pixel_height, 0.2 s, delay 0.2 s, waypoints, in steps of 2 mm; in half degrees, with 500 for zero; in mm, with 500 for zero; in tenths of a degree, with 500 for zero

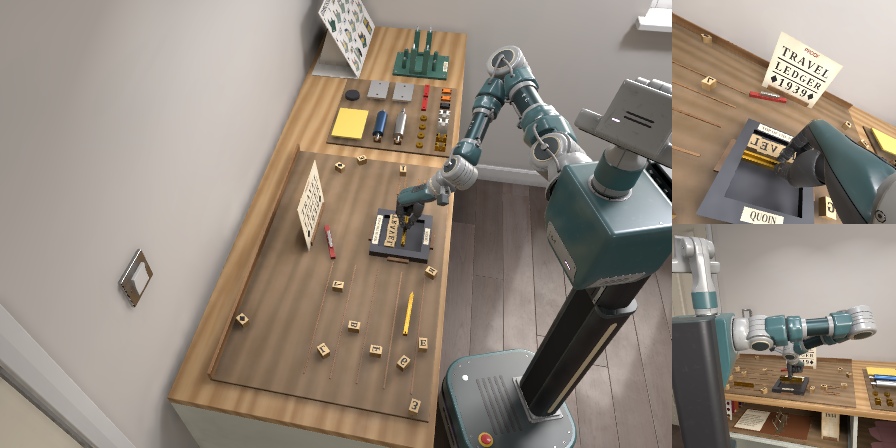R 174 1100 959, -10 98 -17, -94 -3 34, 0, tips 15 41 125, 17 55 126, 6 44 69, -10 41 60, -22 40 55. Base. Camera 2030, -2 75 66, 100 2 0

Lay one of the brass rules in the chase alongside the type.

R405226458491502507501t501507498i501493498m500500501r500500500l500500500 B500500500
